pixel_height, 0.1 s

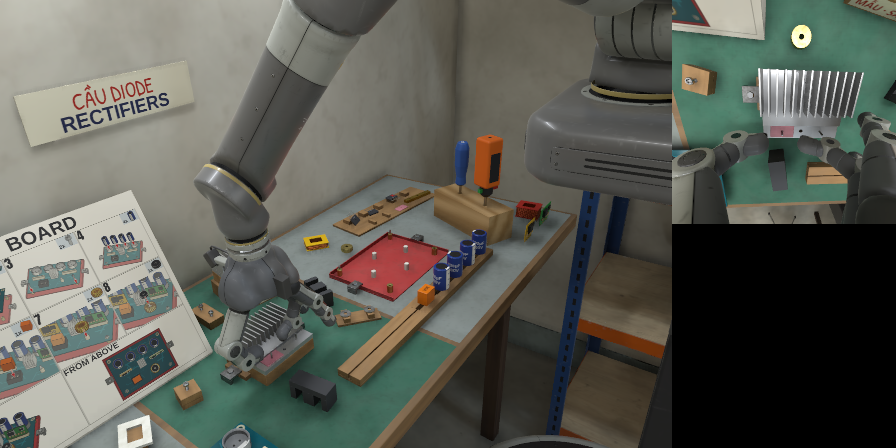R -136 517 632, 4 100 4, 64 -6 76, 34, tips 0 -30 157, 30 103 173, 0 27 159, -30 103 173. Base. Camera 570, -3 44 90, 100 7 0

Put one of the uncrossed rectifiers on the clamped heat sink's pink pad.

R271329077501499502501t500500501i500515490m500501500r500516490 B500500500
